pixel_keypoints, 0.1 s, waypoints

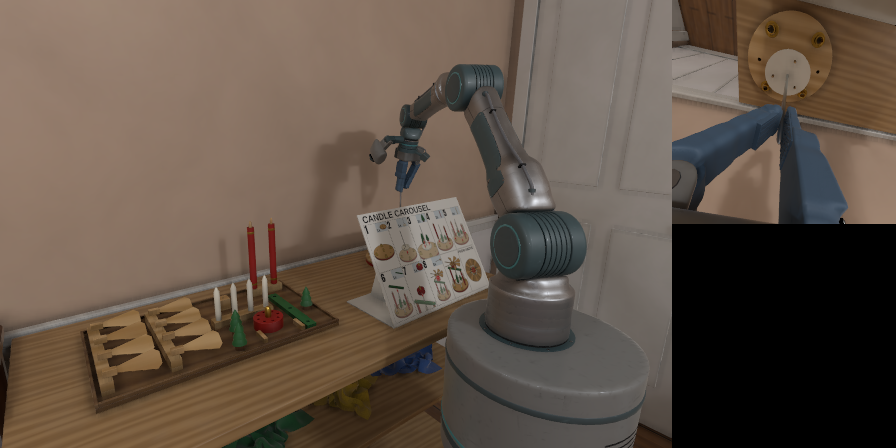R 228 -128 1407, -10 90 42, -85 14 -51, 5. Base. Camera 507, 0 -97 -25

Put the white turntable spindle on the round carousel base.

R570397499565446496562447500 B500500500
